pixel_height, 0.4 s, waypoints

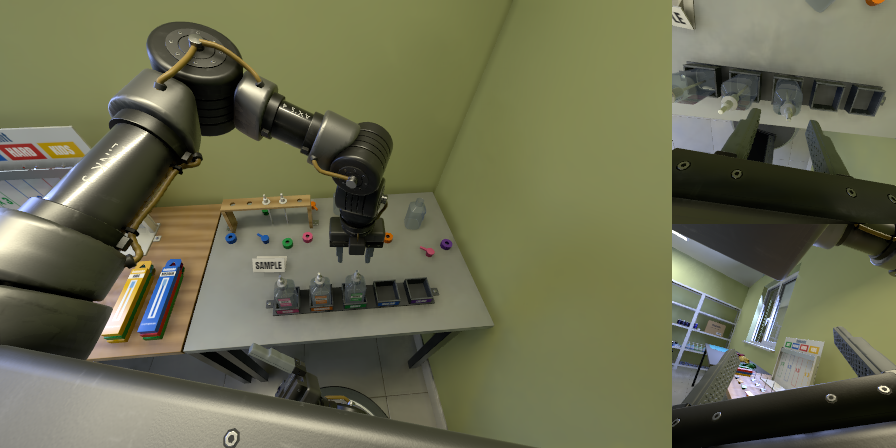R -154 456 54, -82 -50 27, 52 -47 71, 110. L 42 512 321, 0 100 0, 100 0 -2, 54. Base. Head 9 51. Camera 721, 0 77 64, 100 0 0

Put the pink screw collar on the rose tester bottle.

R234385265500500500500 L322237124500476500500
